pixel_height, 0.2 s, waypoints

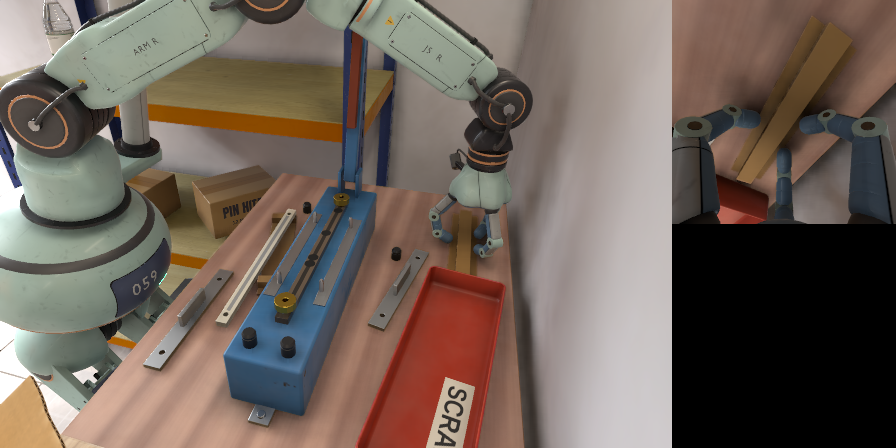R 233 448 635, 0 100 0, 96 0 -27, 46, tips 0 -37 136, 24 14 133, -24 14 132. Base. Camera 453, 0 54 84, 100 -1 0

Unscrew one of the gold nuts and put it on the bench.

R470238015500500500494t500509496i500500499m500499500
